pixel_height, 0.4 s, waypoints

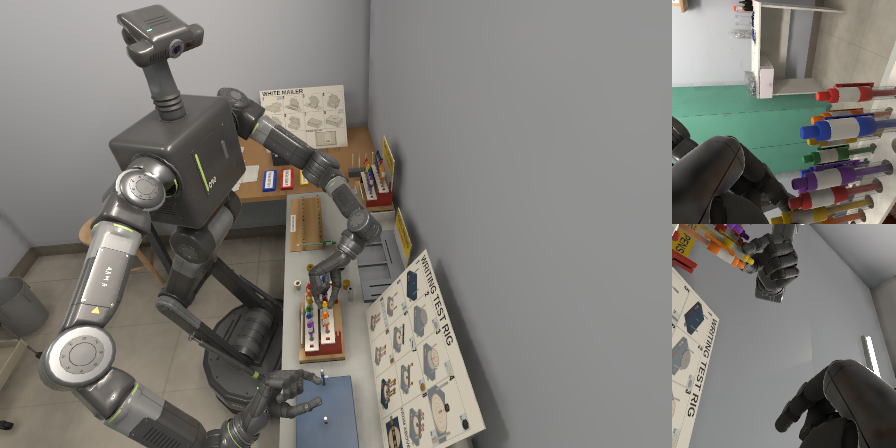R -70 694 285, 99 -16 -4, -3 -42 91, 9, tips 15 30 124, 16 64 125, 6 44 74, -10 41 66, -21 39 60. L -60 748 524, -1 67 -74, 100 3 1, 1, tips 15 -35 124, 16 -58 125, 7 -45 63, -10 -42 56, -22 -42 51. Base. Camera 928, -3 67 74, 100 4 0

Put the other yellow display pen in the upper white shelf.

R314390234500500500501t500500500i499500500m500500500r500500500l500500500 L324306166500500500499t501489497i502511496m500500500r500501500l501500500 B500500500
